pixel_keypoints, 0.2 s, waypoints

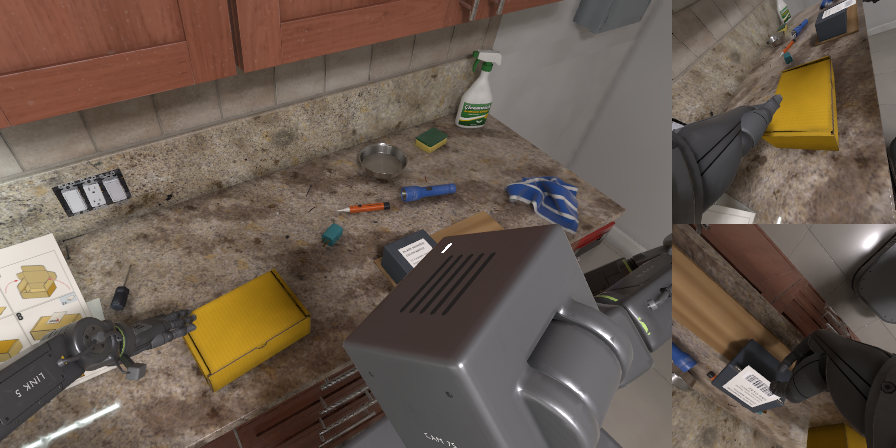R 254 140 959, -52 -59 62, -1 73 69, 7, tips 12 25 104, 13 53 105, 5 37 63, -8 34 55, -18 33 50. L -302 241 786, 11 75 66, -31 65 -69, 24, tips 46 -88 62, 22 -119 84, 4 -129 86, -14 -119 85, -33 -102 74. Base. Camera 868, 4 -69 -73

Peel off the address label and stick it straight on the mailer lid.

R644641517607575514605590518t500500500i499501500m500500500r500500500l501500500 L306637500325715498341680503t499500500i500498497m500500500r500498497l500499498 B500500500
